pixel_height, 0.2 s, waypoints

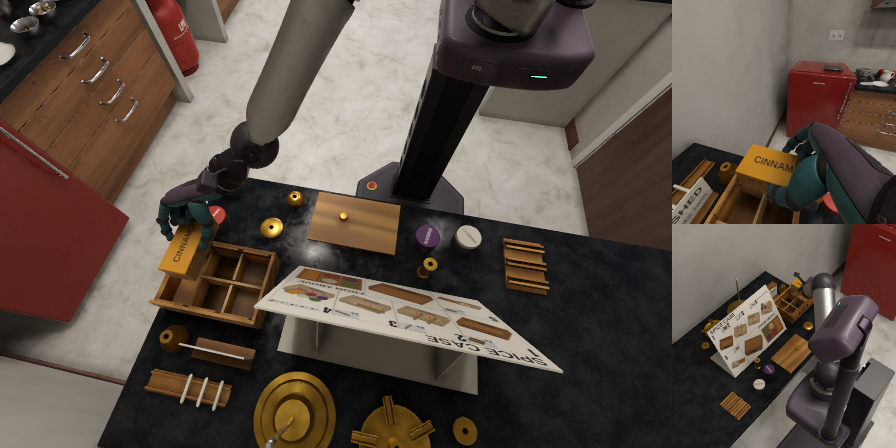R -283 525 229, -20 80 -56, -97 -9 22, 32, tips 15 14 124, 15 78 125, 6 45 63, -10 42 56, -22 42 51. Base. Camera 699, 0 90 45, 100 0 0

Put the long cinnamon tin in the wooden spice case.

R167253153500500501485t501514498i501486498m500500500r500500500l500500500 B500500500
